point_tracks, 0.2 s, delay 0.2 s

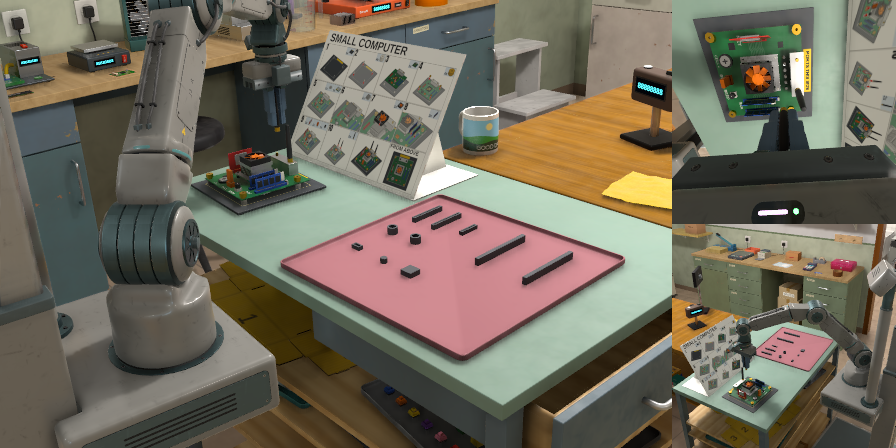R -121 -215 1649, 6 91 40, 81 -28 51, 10. Base. Camera 626, -6 -91 -41
0: (270.1, 58.9, 1.600)
1: (269.3, 119.0, 1.641)
2: (281.7, 115.9, 1.656)
base: (0.000, 0.000, 0.000)

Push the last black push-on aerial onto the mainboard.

0: (268.0, 69.0, 1.667)
1: (269.5, 125.9, 1.711)
2: (277.6, 123.8, 1.721)
